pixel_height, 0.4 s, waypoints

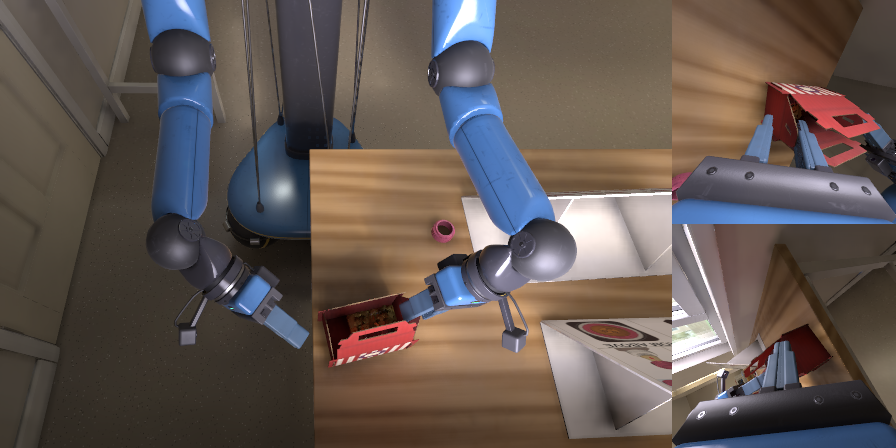R -22 641 122, 71 54 -44, -46 84 28, 0. L 167 647 166, -48 87 -12, -84 -49 -20, 32. Base. Camera 746, 5 90 44, 100 -6 0

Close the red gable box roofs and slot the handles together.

L437299137506487499500 B500500500
